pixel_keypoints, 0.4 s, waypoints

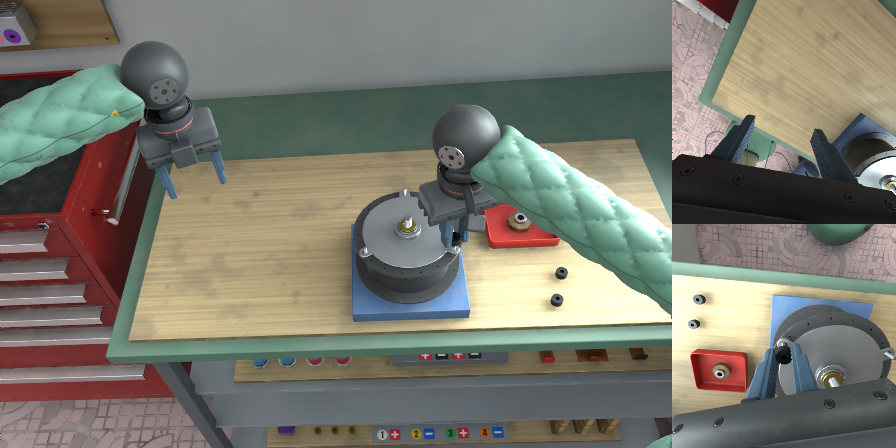R 189 19 950, 8 63 77, -95 29 -13, 19. L -223 -67 959, 9 63 77, 94 -31 15, 70. Camera 930, -8 -63 -77

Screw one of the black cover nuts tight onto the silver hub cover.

R623446507622517507612526507 L339352500
